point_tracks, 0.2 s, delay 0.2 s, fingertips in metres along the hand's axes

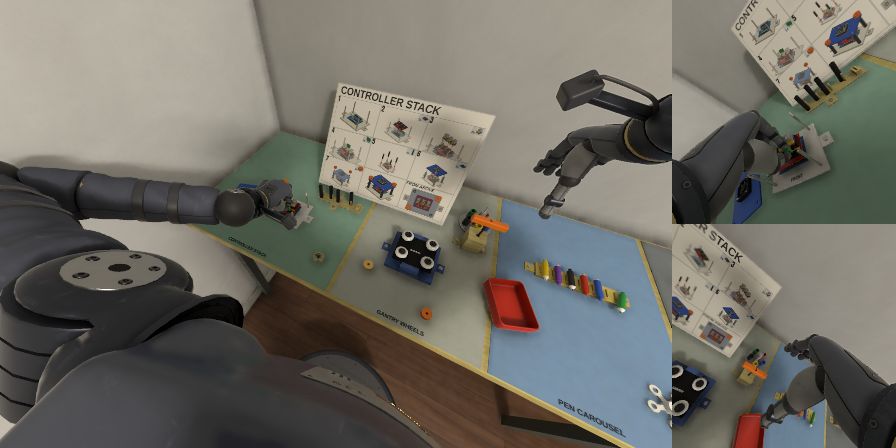R 356 -62 380, 0 60 80, 45 -71 53, 96, tips 15 -12 123, 21 106 124, 4 106 125, -13 107 122, -28 104 102. L -143 -48 647, 0 35 94, -36 87 -33, 0, tips 12 -44 123, 16 -55 126, 7 -45 64, -10 -43 57, -22 -41 52. Head 27 53. Camera 1361, 0 -60 -80
0: (615.4, 117.8, 0.284)
1: (546.1, 210.0, 0.349)
2: (543.0, 166.8, 0.411)
3 thumb: (0.015, -0.012, 0.123)
4 index: (0.021, 0.106, 0.124)
5 middle: (0.004, 0.106, 0.125)
6 ring: (-0.013, 0.107, 0.122)
7 little: (-0.028, 0.104, 0.102)
10: (275.1, 185.0, 0.535)
11: (284.1, 209.2, 0.644)
12: (287.0, 203.3, 0.650)
13 thumb: (0.012, -0.044, 0.123)
14 index: (0.016, -0.055, 0.126)
15 middle: (0.007, -0.045, 0.064)
16 ring: (-0.010, -0.043, 0.057)
17 little: (-0.022, -0.041, 0.052)
head: (0.471, 0.931)

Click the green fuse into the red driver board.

0: (613.5, 117.6, 0.286)
1: (545.1, 209.4, 0.351)
2: (542.1, 166.6, 0.413)
10: (274.0, 191.8, 0.544)
11: (284.1, 212.6, 0.656)
12: (286.8, 206.6, 0.662)
13 thumb: (0.020, -0.075, 0.107)
14 index: (0.023, -0.023, 0.108)
15 middle: (0.006, -0.045, 0.063)
16 ring: (-0.010, -0.043, 0.056)
